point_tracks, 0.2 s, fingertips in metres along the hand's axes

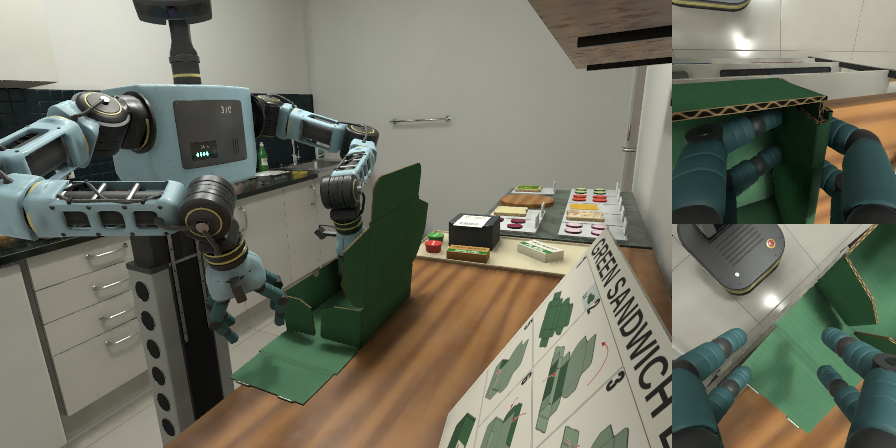R -133 154 667, 15 79 59, 93 -31 18, 59, tips 19 -38 131, 19 38 131, -19 38 131, -19 -38 131. L 60 118 942, 23 83 51, 46 -56 69, 3, tips 18 11 128, 19 -8 126, -19 -8 126, -19 11 129. Base. Camera 1247, -6 -97 -25
0: (230.5, 263.5, 0.596)
1: (228.7, 326.7, 0.660)
2: (276.2, 309.4, 0.674)
3 thumb: (0.019, -0.038, 0.131)
4 index: (0.019, 0.038, 0.131)
5 middle: (-0.019, 0.038, 0.131)
6 ring: (-0.019, -0.038, 0.131)
10: (350.1, 231.7, 0.881)
11: (363.3, 271.4, 0.950)
12: (359.1, 277.8, 0.934)
13 thumb: (0.018, 0.011, 0.128)
14 index: (0.019, -0.008, 0.126)
15 middle: (-0.019, -0.008, 0.126)
16 ring: (-0.019, 0.011, 0.129)
base: (0.000, 0.000, 0.000)

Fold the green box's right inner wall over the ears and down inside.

0: (187.5, 293.0, 0.573)
1: (200.5, 340.7, 0.660)
2: (247.6, 331.3, 0.651)
6 ring: (-0.019, -0.037, 0.131)
10: (350.0, 232.8, 0.881)
11: (363.0, 272.6, 0.949)
12: (359.4, 278.3, 0.935)
13 thumb: (0.018, -0.011, 0.115)
14 index: (0.019, 0.018, 0.111)
15 middle: (-0.019, 0.017, 0.111)
16 ring: (-0.019, -0.024, 0.102)
